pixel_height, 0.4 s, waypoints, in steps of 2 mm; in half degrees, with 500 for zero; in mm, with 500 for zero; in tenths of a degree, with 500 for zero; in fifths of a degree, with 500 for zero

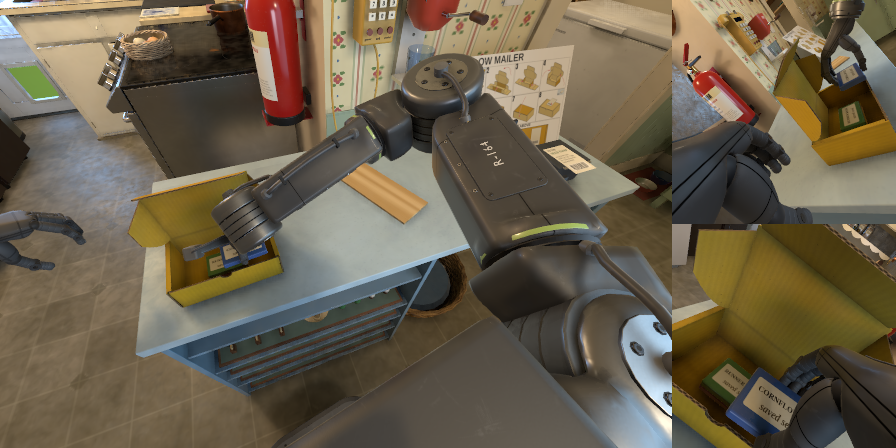R -186 443 298, -12 99 -5, -42 0 91, 50, tips 13 8 105, 18 70 105, 3 71 105, -10 71 102, -23 70 92. L -470 392 254, 21 97 15, -59 24 -77, 45, tips 13 -10 104, 18 -68 105, 4 -68 105, -10 -69 102, -23 -70 91. Base. Head -28 50. Camera 1346, 1 78 63, 100 -1 0

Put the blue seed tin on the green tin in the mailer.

R213245449500504501485t501524496i500485498m500495499r500497500l499500500 L061251477500500500501t500500500i500500500m500501500r500499500l500500500
